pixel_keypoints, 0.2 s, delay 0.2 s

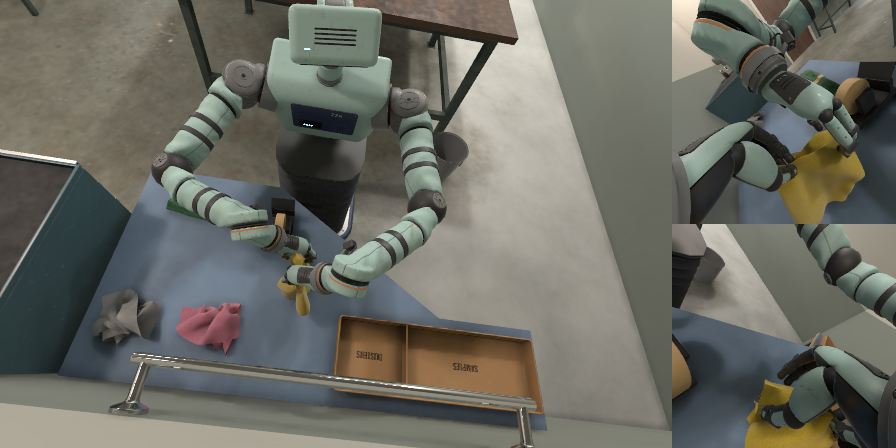R -102 86 793, -11 52 85, 99 2 11, 37, tips 12 14 104, 17 64 105, 3 64 105. L -86 134 730, -10 36 93, 99 15 5, 1, tips 13 -36 102, 17 -49 104, 3 -49 104. Base. Camera 875, 11 -43 -90

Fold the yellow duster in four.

R460516509450549509469550508t501502500i500499500m500499500 L463565500467582500462581500t501493497i501504499m500502499
